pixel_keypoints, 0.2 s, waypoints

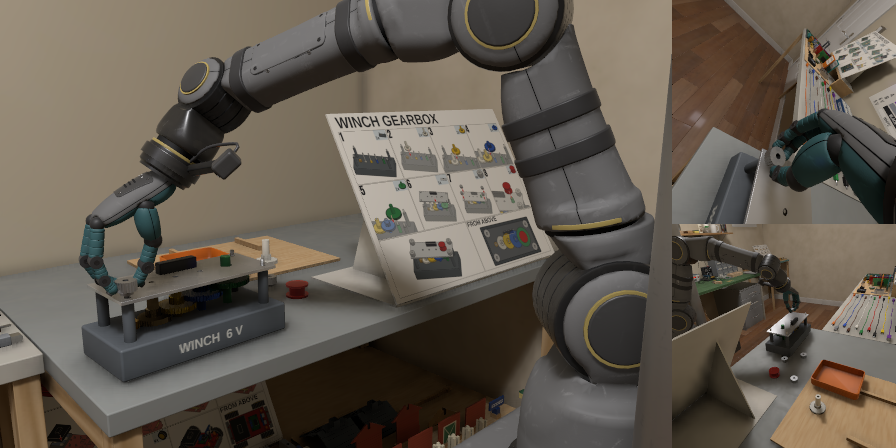R -218 59 635, 1 98 21, -92 9 -39, 13, tips 8 28 103, 20 55 105, 5 52 104. Base. Camera 290, -1 -98 -20

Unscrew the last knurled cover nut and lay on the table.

R282412498301581496281586496t504512497i499490497m500496499 B500500500
